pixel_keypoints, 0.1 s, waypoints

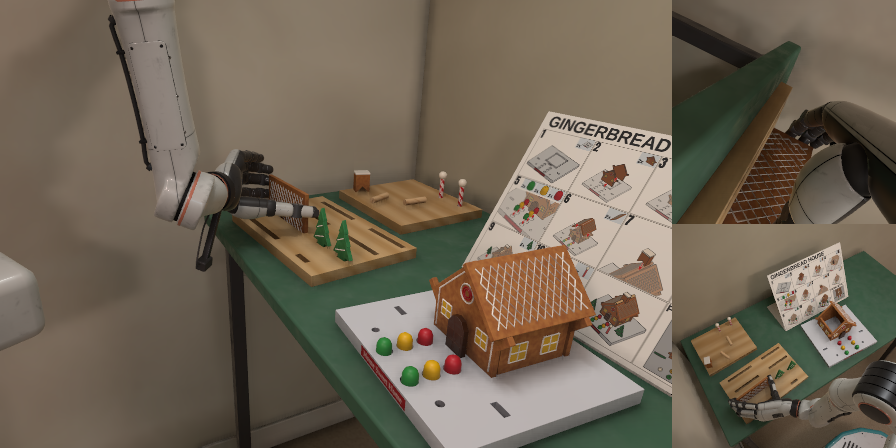R -95 -49 1024, 81 5 59, -55 -31 78, 136, tips 22 -19 174, 32 150 173, 5 147 174, -18 162 165, -40 159 138. Base. Camera 1181, 3 -93 -37

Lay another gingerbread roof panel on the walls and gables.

R395432489470454493433427489t502517505i500493502m500493501r500500500l500500500 B500500500
